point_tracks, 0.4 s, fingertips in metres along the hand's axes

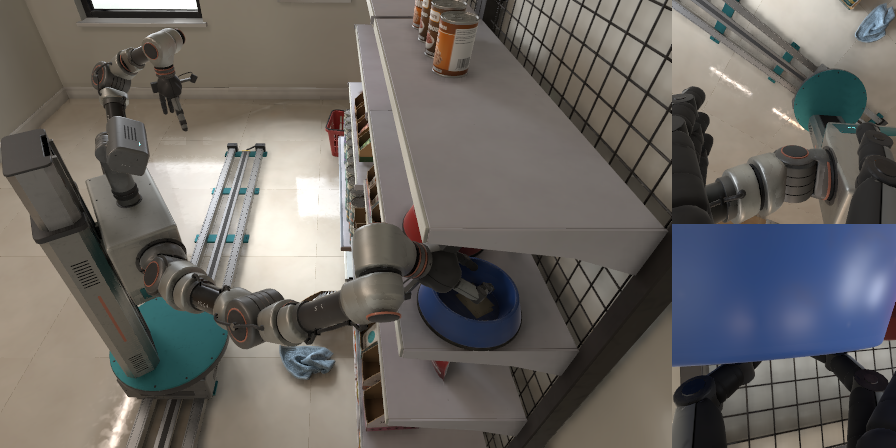R 257 95 752, 82 23 52, -27 -65 71, 34, tips 0 -26 145, 23 103 129, 0 26 147, -23 102 130. L -542 -366 1422, -1 74 67, 53 57 -63, 126, tips 0 76 145, 23 -74 147, 0 -74 147, -23 -74 147. Base. Camera 1633, 1 -74 -67
0: (430.1, 263.7, 0.689)
1: (484.8, 287.0, 0.732)
2: (469.4, 264.7, 0.771)
3 thumb: (0.000, -0.026, 0.145)
4 index: (0.023, 0.103, 0.129)
5 middle: (0.000, 0.026, 0.147)
6 ring: (-0.023, 0.102, 0.130)
10: (167.4, 82.2, 1.342)
11: (183.1, 125.1, 1.377)
12: (170.6, 107.8, 1.468)
13 thumb: (0.000, 0.076, 0.145)
14 index: (0.023, -0.074, 0.147)
15 middle: (0.000, -0.074, 0.147)
16 ring: (-0.023, -0.074, 0.147)
base: (0.000, 0.000, 0.000)

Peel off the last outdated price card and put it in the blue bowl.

0: (426.3, 257.2, 0.671)
1: (484.2, 279.3, 0.712)
2: (468.9, 257.6, 0.750)
5 middle: (0.000, 0.025, 0.147)
6 ring: (-0.023, 0.102, 0.129)
10: (167.4, 82.1, 1.342)
11: (183.1, 125.1, 1.376)
12: (170.6, 107.7, 1.468)
